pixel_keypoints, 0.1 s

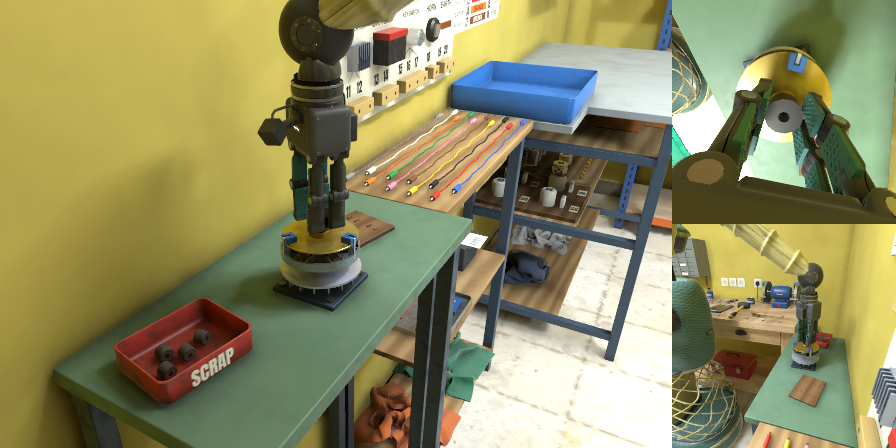R -23 -18 750, 0 89 45, -46 -40 79, 32. Camera 1294, -1 -89 -46

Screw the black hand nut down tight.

R481346497485481517479473483
